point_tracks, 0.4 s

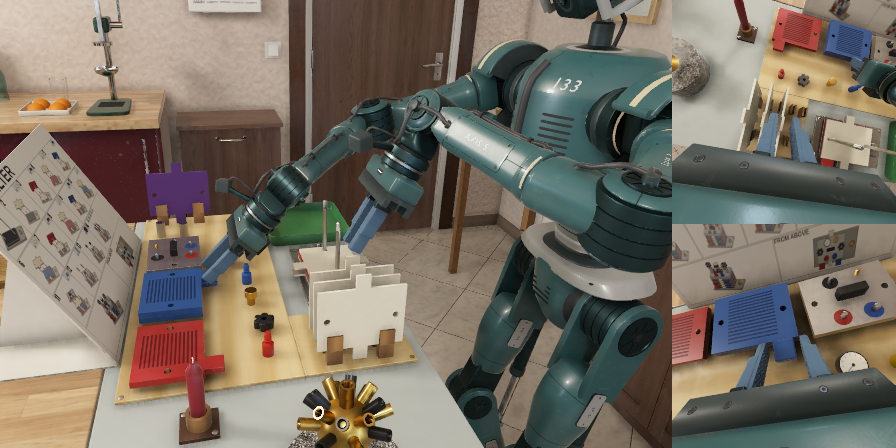R -229 81 982, -70 71 13, -24 -40 88, 44. L 29 24 798, -50 83 24, -24 -40 88, 18. Base. Camera 522, 2 -91 -41
0: (253.9, 220.9, 0.966)
1: (210.0, 276.1, 0.954)
2: (208.7, 259.3, 1.011)
10: (397.5, 169.6, 0.769)
11: (350.9, 233.6, 0.814)
12: (357.9, 244.5, 0.781)
base: (0.000, 0.000, 0.000)

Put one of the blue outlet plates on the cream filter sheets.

0: (254.0, 220.9, 0.966)
1: (209.7, 270.8, 0.971)
2: (209.2, 264.1, 0.993)
